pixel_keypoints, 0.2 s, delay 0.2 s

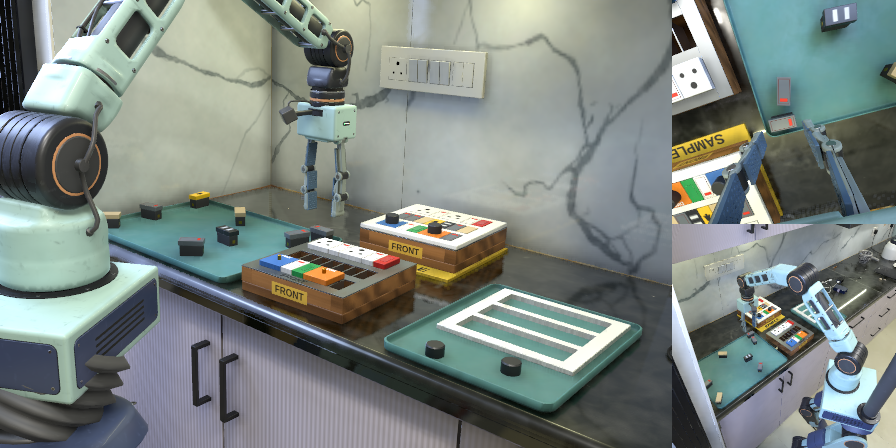R -22 -42 1344, -3 96 28, -75 -21 63, 56. Base. Camera 421, 3 -96 -28

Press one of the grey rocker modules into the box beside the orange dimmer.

R488396506
